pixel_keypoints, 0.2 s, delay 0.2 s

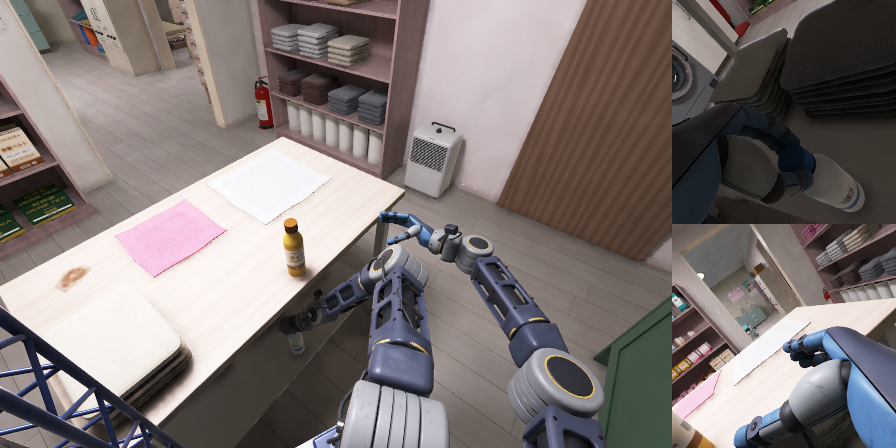R 131 9 823, -100 9 -1, -7 -68 73, 81, tips 13 -10 103, 18 88 104, 3 89 105, -11 90 102. L -149 352 1090, -2 54 84, 100 -4 5, 22, tips 12 -19 104, 20 -54 105, 5 -54 105, -9 -36 47. Camera 1396, 0 -73 -69

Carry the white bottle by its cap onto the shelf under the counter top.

R596497500t500500500i500502500m500500500 L452638504460653503451654504t502475491i498512496m500513494r500500500
